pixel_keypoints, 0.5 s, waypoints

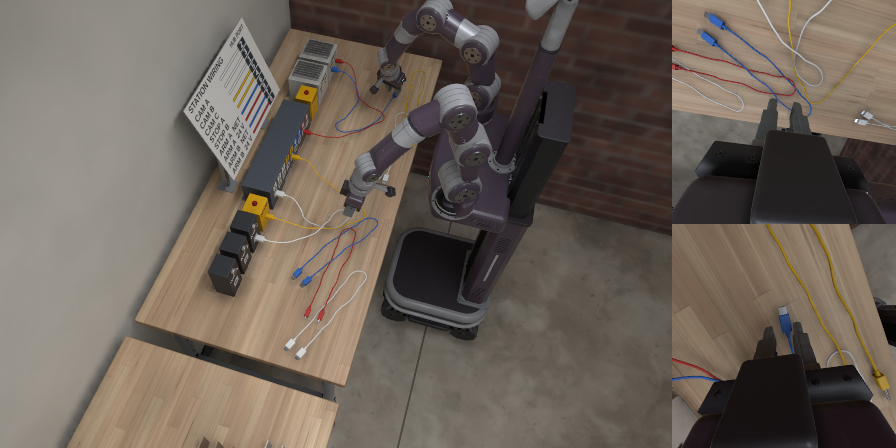R 221 -511 2093, 20 24 95, 82 48 -30, 27. L 41 -46 1641, -21 47 86, 28 -81 51, 21. Base. Camera 1551, 0 -53 -85

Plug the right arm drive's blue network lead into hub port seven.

R555277504552297504563303505 L522444500 B500500500
